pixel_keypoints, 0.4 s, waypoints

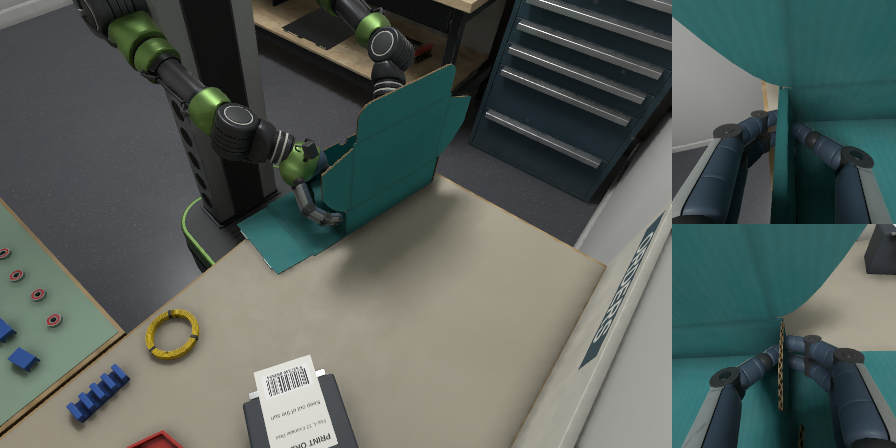R 6 -15 764, 58 81 -2, -75 53 -40, 0, tips 0 -6 143, 12 8 141, -12 8 141. L 182 -122 860, 57 81 11, -79 58 -21, 4, tips 0 16 141, 12 -7 146, -12 -3 145. Base. Camera 1447, 2 -62 -78

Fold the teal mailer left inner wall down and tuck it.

R464410511506486510498495510t500516492i500486493m500487494 L552345528583419516590412516t500485493i500520489m500518490 B500500500
